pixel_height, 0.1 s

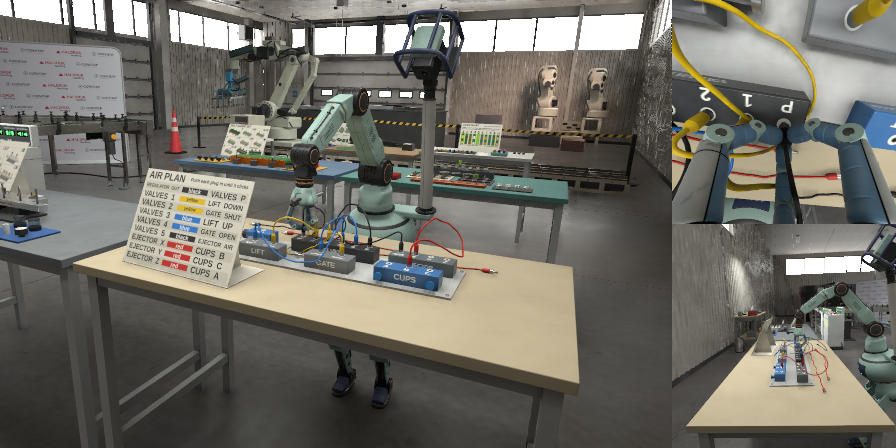R -97 434 1562, -1 100 0, -70 -1 71, 9, tips 0 -11 132, 12 6 132, -12 6 132. Base. Camera 510, 1 25 97, 100 -3 0

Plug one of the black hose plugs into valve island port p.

R303231068501500500491t500513490i482490485m518490485 B500500500
